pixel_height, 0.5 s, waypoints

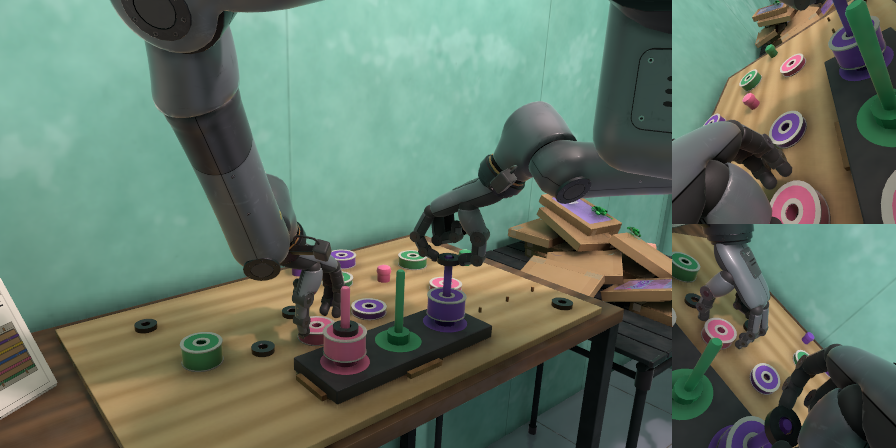R 166 316 803, 0 100 1, -78 -1 62, 15, tips 16 24 108, 26 67 109, 6 45 64, -13 42 57. L -27 402 796, 0 100 0, -50 0 -86, 59, tips 17 -9 123, 27 -85 125, 6 -84 125, -13 -40 66. Camera 447, 0 31 95, 100 0 0

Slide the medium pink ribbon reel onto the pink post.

R446291083500501500486t501506498i499492497m500500500r500500500 L317324032500500500493t500499500i500509500m500503500r500500500
